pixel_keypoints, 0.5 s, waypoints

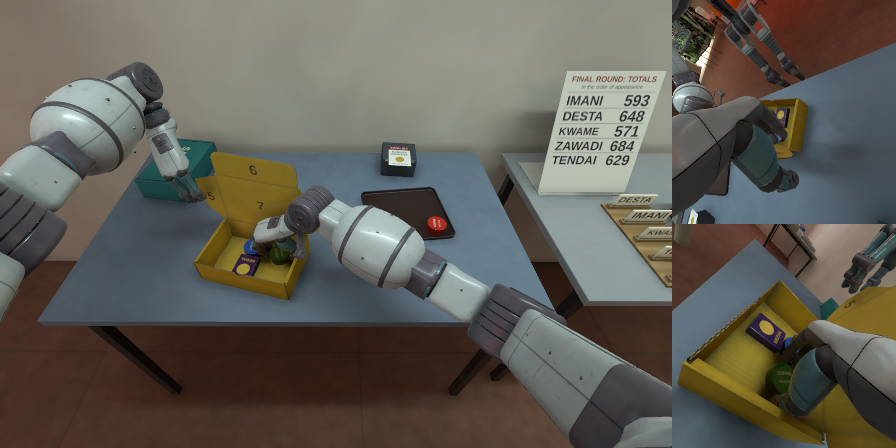R -161 80 911, 4 54 84, -96 -20 17, 60, tips 22 15 153, 30 97 155, 5 94 154. L -385 -105 855, 8 43 90, -47 -78 41, 64, tips 21 -16 153, 30 -101 155, 6 -100 155. Base. Head -10 47. Camera 750, 0 -68 -73

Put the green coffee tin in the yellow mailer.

R428481439455524443424515447t500501500i500501500m501506501 L330398501350421503359459499t500500500i500500500m500501500 B500500500
